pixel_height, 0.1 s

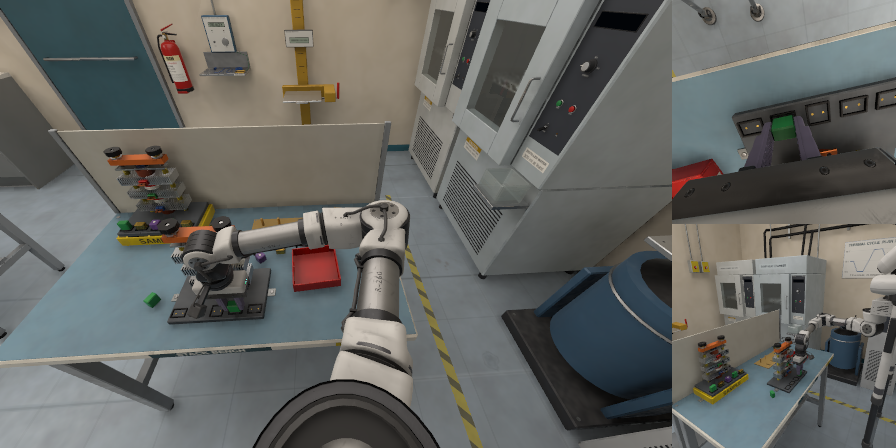R -270 601 322, -2 100 1, -100 -2 -7, 29. Base. Camera 645, 0 69 72, 100 0 0

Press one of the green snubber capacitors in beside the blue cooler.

R233305039500500500489 B500500500
